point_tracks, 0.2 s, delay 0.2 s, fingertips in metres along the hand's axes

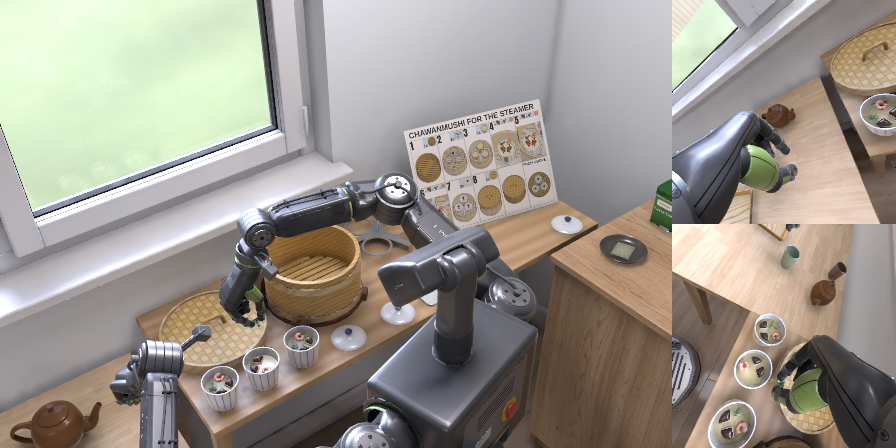R -173 202 1573, 35 67 65, -86 51 -7, 1, tips 15 34 124, 16 58 126, 6 43 72, -10 40 65, -21 39 58. L -342 333 1375, 5 80 60, 76 36 -55, 7, tips 15 -31 124, 15 -62 126, 7 -44 74, -10 -40 66, -21 -39 59. Base. Camera 1263, -5 -80 -60
0: (228.6, 283.1, 1.495)
1: (258.0, 315.6, 1.573)
2: (249.3, 320.9, 1.572)
3 thumb: (0.015, 0.034, 0.124)
4 index: (0.016, 0.058, 0.126)
5 middle: (0.006, 0.043, 0.072)
6 ring: (-0.010, 0.040, 0.065)
7 little: (-0.021, 0.039, 0.058)
10: (136.7, 357.9, 1.303)
11: (155.1, 406.0, 1.368)
12: (146.0, 398.8, 1.382)
13 thumb: (0.015, -0.031, 0.124)
14 index: (0.015, -0.062, 0.126)
15 middle: (0.007, -0.044, 0.074)
16 ring: (-0.010, -0.040, 0.066)
17 little: (-0.021, -0.039, 0.059)
base: (0.000, 0.000, 0.000)

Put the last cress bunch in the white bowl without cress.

0: (225.7, 310.9, 1.526)
1: (254.5, 341.3, 1.605)
2: (246.5, 346.1, 1.604)
3 thumb: (0.015, 0.036, 0.124)
4 index: (0.016, 0.056, 0.125)
7 little: (-0.021, 0.039, 0.059)
10: (137.2, 357.3, 1.304)
11: (155.5, 405.5, 1.368)
12: (146.4, 398.3, 1.383)
14 index: (0.015, -0.062, 0.125)
16 ring: (-0.010, -0.040, 0.065)
17 little: (-0.022, -0.039, 0.059)
